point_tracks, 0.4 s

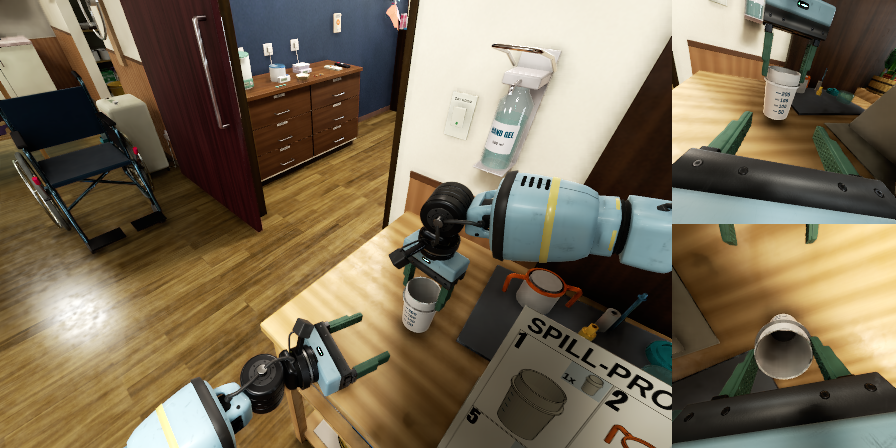R 179 138 627, -1 78 63, -64 -48 60, 70. L 63 219 595, 88 -21 43, 47 55 -69, 84. Base. Camera 624, 0 -78 -63
0: (435.1, 247.7, 0.552)
1: (441.4, 304.8, 0.600)
2: (405.7, 277.7, 0.654)
10: (311.2, 361.0, 0.544)
11: (383.2, 359.3, 0.559)
12: (354.1, 315.8, 0.631)
base: (0.000, 0.000, 0.000)

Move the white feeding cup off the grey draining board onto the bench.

0: (425.5, 255.8, 0.566)
1: (431.6, 310.6, 0.615)
2: (398.9, 283.7, 0.668)
10: (311.2, 361.0, 0.544)
11: (383.3, 359.3, 0.559)
12: (354.2, 315.8, 0.631)
